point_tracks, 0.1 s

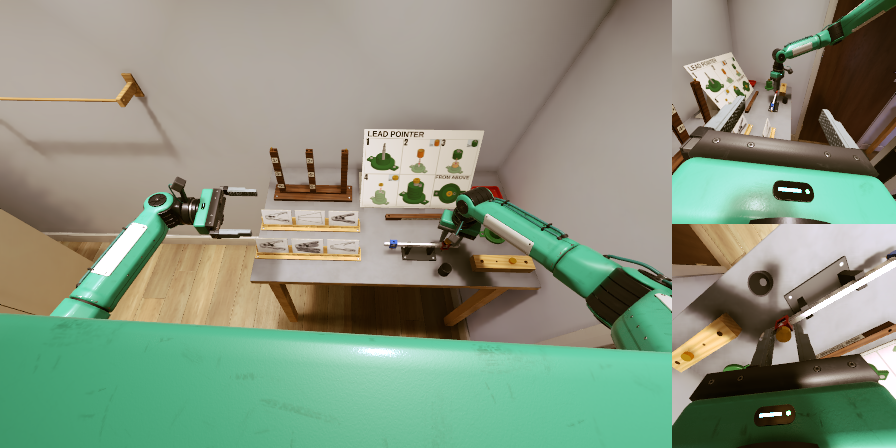R 376 54 930, 0 54 84, -92 -34 22, 31. L -220 -30 711, 100 1 7, 3 87 -49, 110. Base. Camera 912, 0 -54 -84
0: (461.2, 219.3, 0.829)
1: (455.3, 241.9, 0.924)
2: (440.1, 236.6, 0.935)
10: (200.0, 210.3, 0.702)
11: (245.2, 233.8, 0.679)
12: (251.7, 190.4, 0.743)
base: (0.000, 0.000, 0.000)

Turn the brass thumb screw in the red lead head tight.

0: (461.8, 219.6, 0.828)
1: (450.8, 240.3, 0.927)
2: (444.8, 238.2, 0.932)
